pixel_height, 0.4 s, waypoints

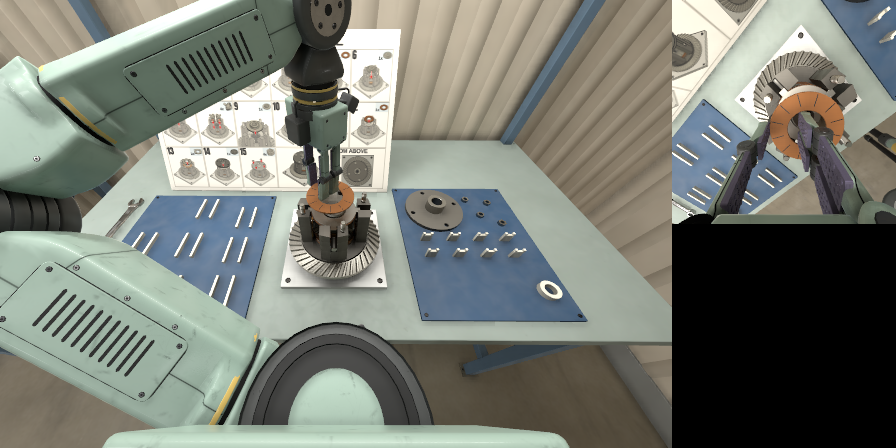R -31 280 341, -1 100 0, 70 1 -71, 35. Base. Head 0 50. Camera 459, 0 77 64, 100 0 0

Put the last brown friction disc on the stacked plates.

R323187165500500499495
